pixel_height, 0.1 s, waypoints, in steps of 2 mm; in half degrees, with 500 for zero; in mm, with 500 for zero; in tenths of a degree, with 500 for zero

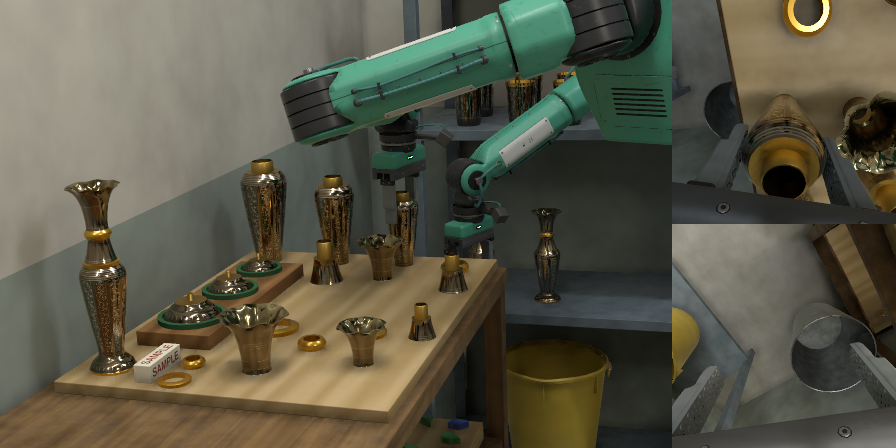R 240 648 2119, 0 100 0, -67 0 -74, 110. L 94 458 1916, 0 100 0, -58 0 -81, 61. Base. Camera 1394, -1 24 97, 100 6 0

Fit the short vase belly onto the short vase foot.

R470275373500500500500 L396175504499500500490 B500500499
